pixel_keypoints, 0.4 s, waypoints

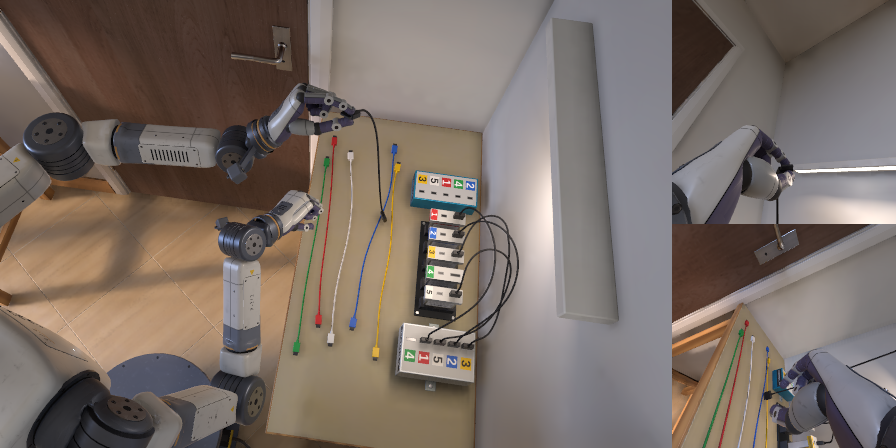R -55 -16 1169, 53 26 80, 34 -94 8, 14, tips 15 26 125, 15 67 125, 7 44 74, -10 40 66, -22 39 59. L 17 -181 860, 99 13 -3, -8 77 64, 0, tips 15 -40 124, 16 -60 125, 7 -45 63, -10 -43 56, -22 -42 51. Base. Camera 2000, 4 -40 -91

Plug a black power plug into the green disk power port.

R443465500472501500479476500t500500500i500500500m500500500r500500500l500500500 L440325500509346500510331500t501493498i501509497m500500500r500501500l501501501 B500500500
